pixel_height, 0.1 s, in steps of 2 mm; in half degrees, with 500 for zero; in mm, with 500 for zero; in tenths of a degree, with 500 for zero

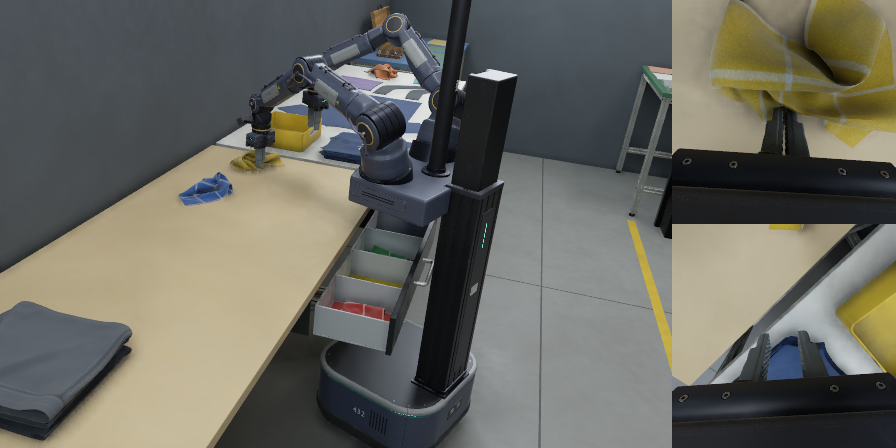R -28 690 2359, 0 100 0, -57 0 82, 30. L -211 810 2225, 0 100 1, 55 -1 84, 3. Base. Camera 1633, 3 42 91, 100 -8 0

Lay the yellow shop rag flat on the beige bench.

R313124471 L259161416499509499502 B500500500
